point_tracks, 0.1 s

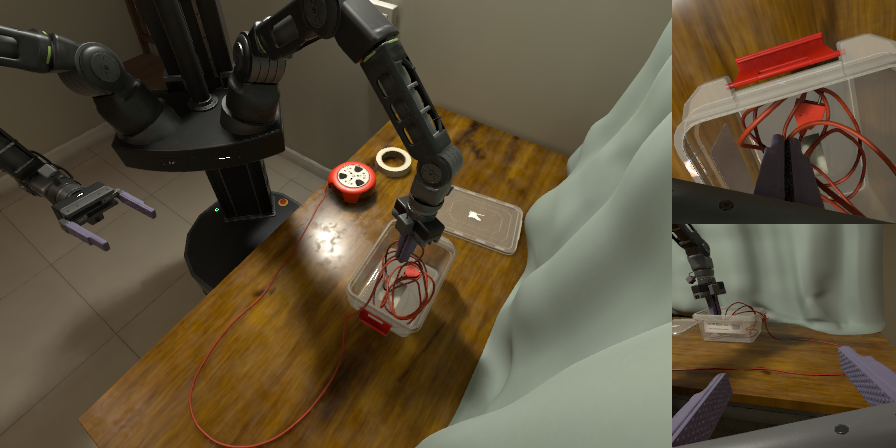R -460 8 721, 89 43 -17, -41 57 -71, 110. L 159 75 782, -12 70 70, 47 66 -58, 3. Camera 742, 0 -59 -80
0: (85.7, 203.7, 0.741)
1: (150.8, 210.4, 0.767)
2: (99.8, 244.6, 0.675)
10: (416.1, 218.9, 0.697)
11: (404.4, 258.0, 0.775)
12: (398.6, 251.0, 0.788)

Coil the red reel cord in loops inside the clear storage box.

0: (85.6, 203.7, 0.741)
1: (150.7, 210.4, 0.767)
2: (99.7, 244.6, 0.675)
10: (407.0, 230.8, 0.708)
11: (405.0, 271.7, 0.781)
12: (384.2, 256.0, 0.808)
